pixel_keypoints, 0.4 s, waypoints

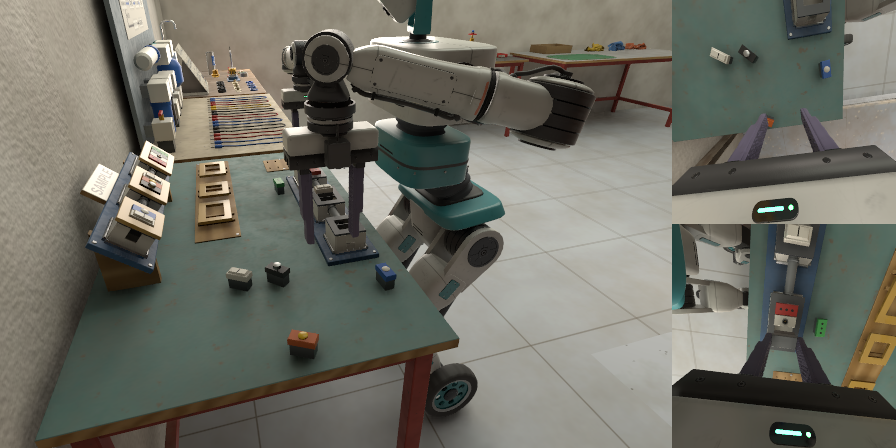R -86 -229 1193, 0 87 49, -96 14 -24, 45. L -7 11 641, 1 87 49, 96 -14 24, 62. Base. Camera 508, -1 -87 -49

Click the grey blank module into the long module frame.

R470327502480386501463389503 L495402502519502502470515501 B500500500
